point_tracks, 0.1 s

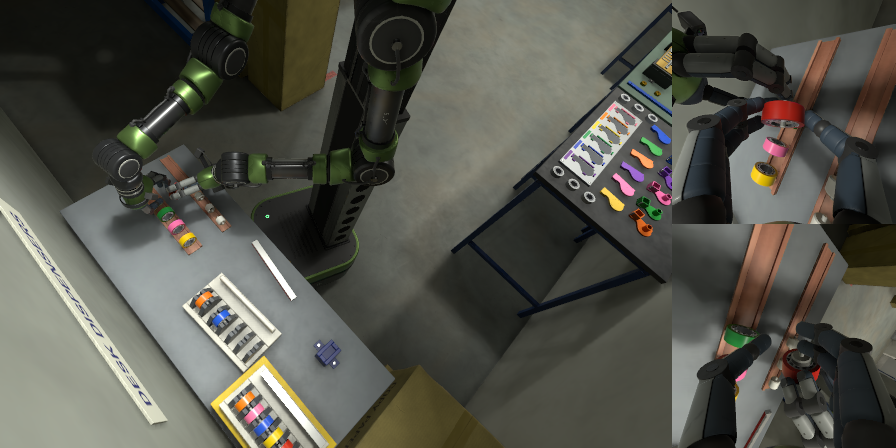R -497 -87 1041, 3 -6 100, 28 -96 -6, 27, tips 0 -23 146, 12 21 146, -12 22 147. L -448 -96 1045, -92 29 24, 14 -32 94, 40, tips 0 29 145, 12 -28 146, -12 -29 146. Base. Camera 1916, 17 -43 -89
0: (135.8, 191.2, 0.921)
1: (157.7, 200.3, 1.042)
2: (162.0, 184.2, 1.039)
3: (0.000, -0.023, 0.146)
4: (0.012, 0.021, 0.146)
5: (-0.012, 0.022, 0.147)
10: (213.2, 175.5, 1.016)
11: (183.2, 186.9, 1.074)
12: (171.6, 191.7, 1.017)
13: (0.000, 0.029, 0.145)
14: (0.012, -0.028, 0.146)
15: (-0.012, -0.029, 0.146)
base: (0.000, 0.000, 0.000)

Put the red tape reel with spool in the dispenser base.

0: (137.3, 191.8, 0.921)
1: (159.0, 201.0, 1.042)
2: (163.3, 184.9, 1.039)
5: (-0.012, 0.022, 0.146)
10: (212.7, 174.8, 1.015)
11: (182.1, 187.3, 1.067)
12: (173.1, 190.9, 1.025)
13: (0.000, 0.014, 0.141)
14: (0.012, -0.016, 0.143)
15: (-0.012, -0.016, 0.143)
